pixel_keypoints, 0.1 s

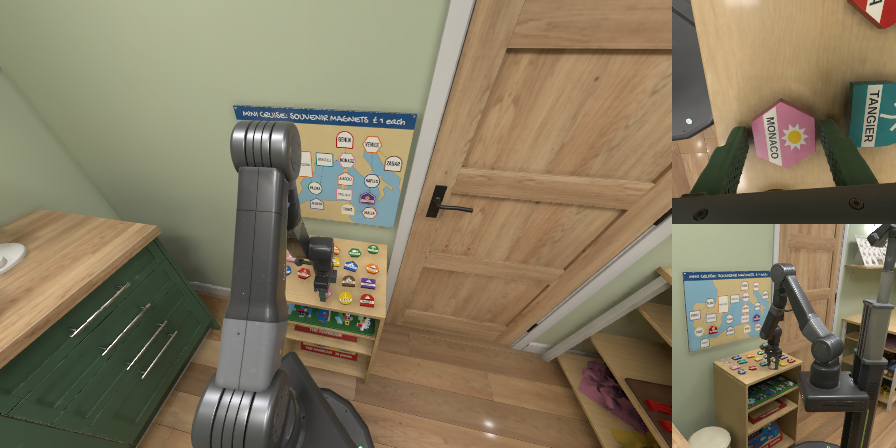R -42 250 836, 0 77 64, 15 -63 76, 57. Base. Head -40 40. Camera 742, 0 -77 -64

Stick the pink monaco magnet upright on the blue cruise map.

R487568500487604519489591483 B500500500
